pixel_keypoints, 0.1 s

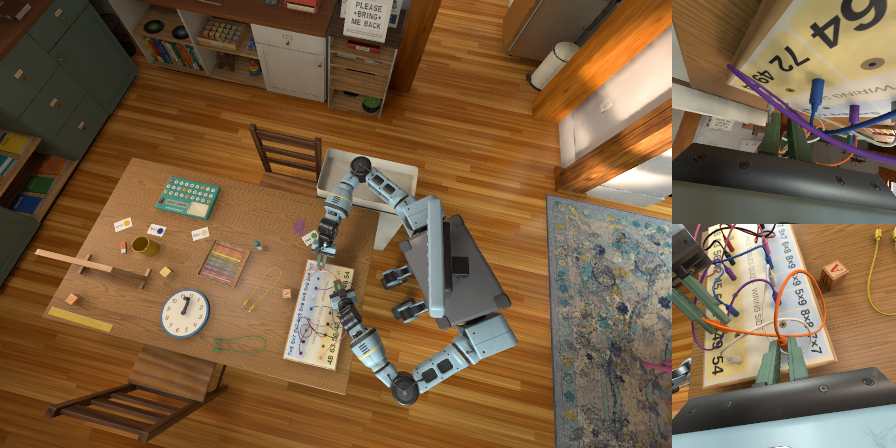R -72 195 1332, -18 87 46, -97 -23 5, 12. L 7 275 1307, -26 -54 80, -96 27 -13, 12. Base. Camera 1417, 4 -34 -94

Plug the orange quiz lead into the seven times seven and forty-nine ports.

R488529506486561507482560507 L508616508498588508502586507 B500500500
